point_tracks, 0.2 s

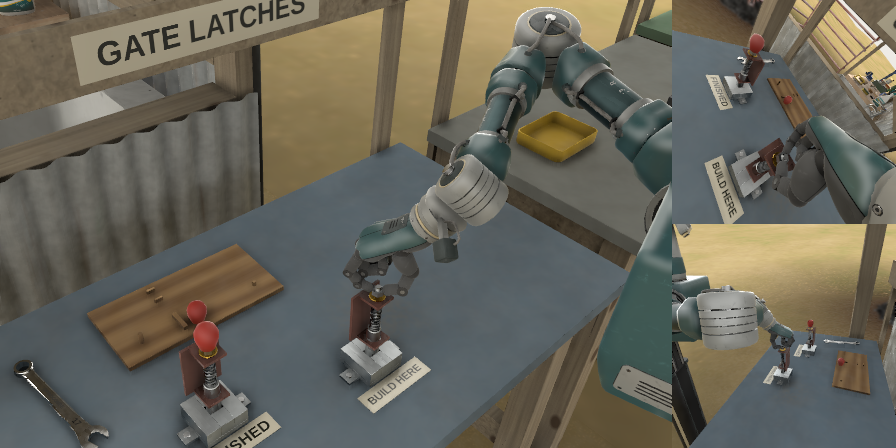R 61 101 990, -5 79 61, -97 -18 16, 5, tips 18 32 106, 18 60 108, 6 45 62, -10 42 56, -22 42 51. Base. Camera 837, 5 -79 -61
0: (383.8, 227.2, 0.917)
1: (384.7, 293.2, 0.988)
2: (367.9, 289.8, 0.992)
3: (0.018, 0.032, 0.106)
4: (0.018, 0.060, 0.108)
5: (0.006, 0.045, 0.062)
6: (-0.010, 0.042, 0.056)
7: (-0.022, 0.042, 0.051)
base: (0.000, 0.000, 0.000)

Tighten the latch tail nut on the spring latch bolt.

0: (383.4, 228.7, 0.917)
1: (381.5, 296.0, 0.985)
2: (371.3, 289.2, 0.995)
3: (0.018, 0.041, 0.102)
4: (0.020, 0.049, 0.102)
5: (0.006, 0.045, 0.063)
6: (-0.010, 0.042, 0.057)
7: (-0.021, 0.041, 0.051)
